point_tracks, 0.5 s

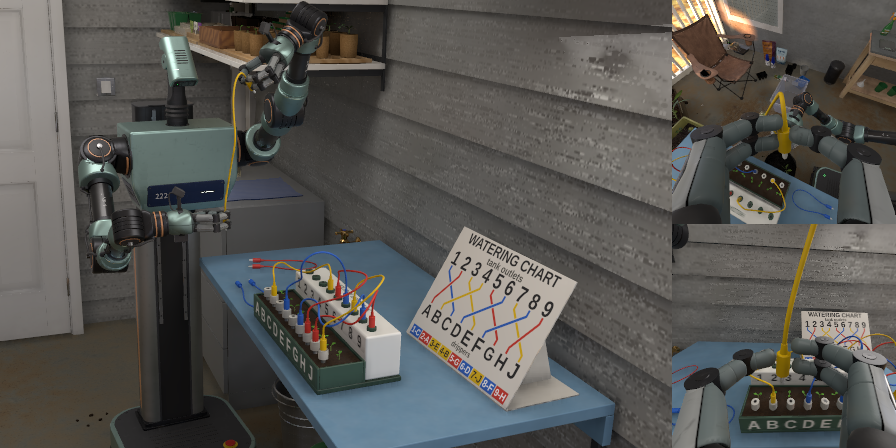R -250 -16 1947, 94 -10 33, 34 18 -92, 14, tips 0 -17 130, 12 15 130, -12 15 130. L -205 -319 1898, -59 72 -36, -69 -22 69, 6, tips 0 13 129, 12 -9 130, -12 -11 130. Base. Camera 842, 2 -96 -28
0: (177.5, 221.2, 1.908)
1: (227.1, 214.9, 1.963)
2: (230.3, 217.4, 1.931)
3: (0.000, -0.017, 0.130)
4: (0.012, 0.015, 0.130)
5: (-0.012, 0.015, 0.130)
10: (278.0, 49.9, 1.941)
11: (242.3, 83.1, 1.907)
12: (249.2, 84.3, 1.889)
13: (0.000, 0.013, 0.129)
14: (0.012, -0.009, 0.130)
15: (-0.012, -0.011, 0.130)
base: (0.000, 0.000, 0.000)

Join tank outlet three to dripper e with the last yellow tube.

0: (177.6, 221.2, 1.908)
1: (227.8, 215.4, 1.956)
2: (229.7, 216.9, 1.938)
3: (0.000, -0.012, 0.129)
4: (0.012, 0.009, 0.130)
5: (-0.012, 0.009, 0.130)
10: (278.1, 49.9, 1.941)
11: (243.1, 83.2, 1.905)
12: (248.5, 84.2, 1.891)
13: (0.000, 0.001, 0.121)
14: (0.012, 0.001, 0.124)
15: (-0.012, 0.000, 0.124)
